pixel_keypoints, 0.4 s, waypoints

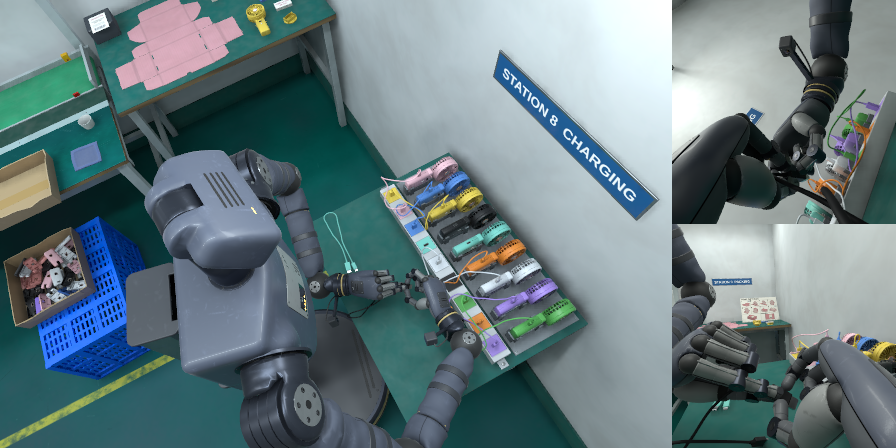R 187 165 1162, -61 -8 79, 8 -100 -5, 4, tips 18 32 107, 19 59 108, 7 45 62, -10 43 56, -22 42 51. L 173 166 1149, 94 -10 34, -34 -2 94, 0, tips 15 -36 125, 18 -53 126, 7 -44 64, -10 -42 56, -22 -40 52. Base. Camera 1224, -14 -45 -88

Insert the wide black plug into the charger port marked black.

R603604500567598500568581500t500498500i500503500m500500500r500500500l500500500 L522602500561590500565592500t502482494i501515494m500500499r499499499l500499499 B500500500
